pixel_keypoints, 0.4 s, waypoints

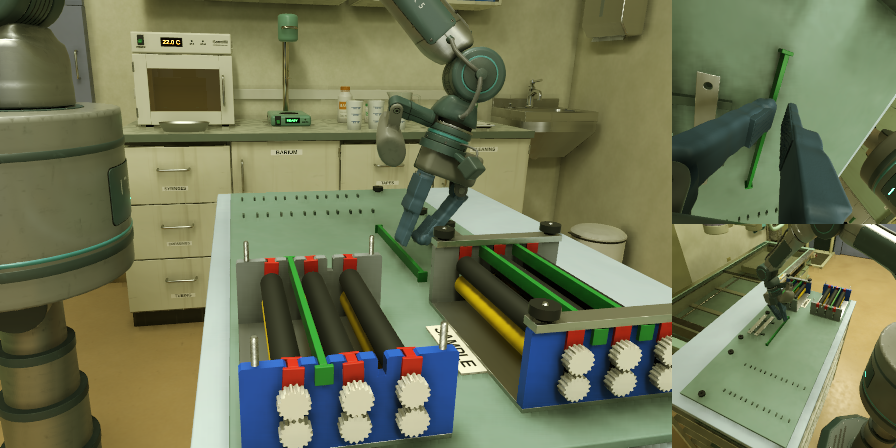R 106 19 789, -35 92 20, -92 -29 -27, 11. Base. Camera 296, 1 -96 -28

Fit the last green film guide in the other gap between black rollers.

R597441514575553513559546515 B500500500
